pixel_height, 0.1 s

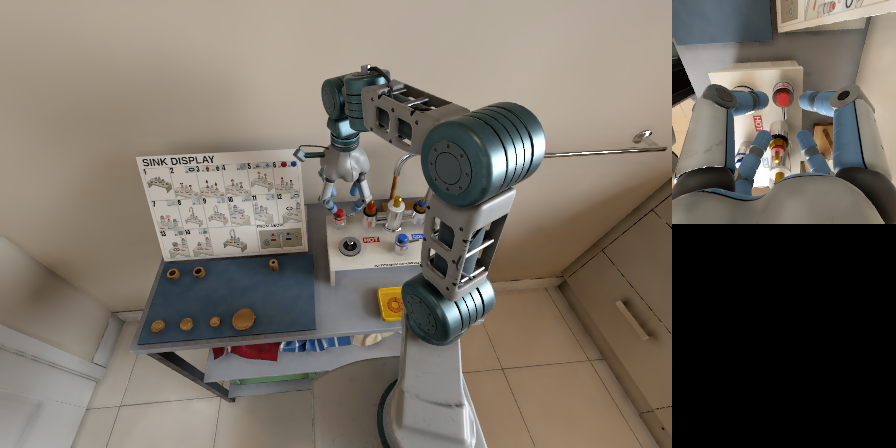R 19 511 512, 1 100 0, 68 0 73, 57, tips 0 -38 158, 38 0 158, 0 38 157, -38 0 158. Base. Head -5 50. Camera 723, 0 77 64, 100 0 0

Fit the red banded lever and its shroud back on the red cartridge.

R339203191500495501501t500500500i501500500m500500500r500500500 B500500500
